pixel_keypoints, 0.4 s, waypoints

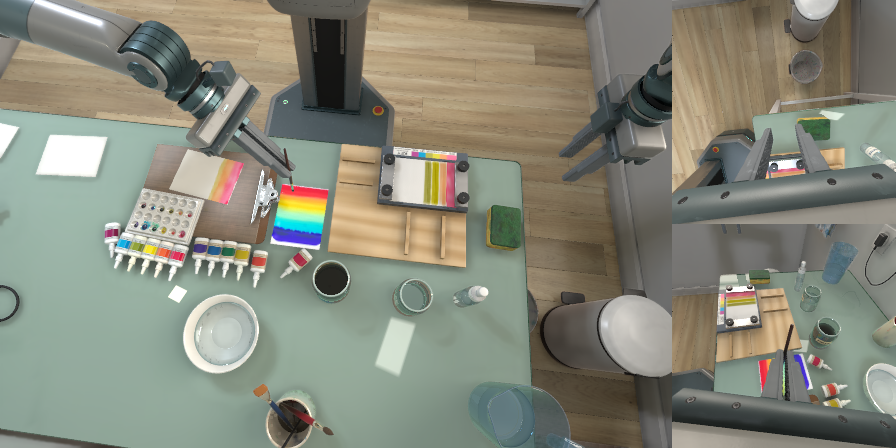R -95 -103 644, 61 51 61, -44 86 -28, 5. L 445 -114 659, 1 32 95, -8 95 -31, 40. Base. Camera 770, -1 -32 -95

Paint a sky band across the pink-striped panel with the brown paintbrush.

R481358493527406497524420498 L780355499734431499730389499 B500500500
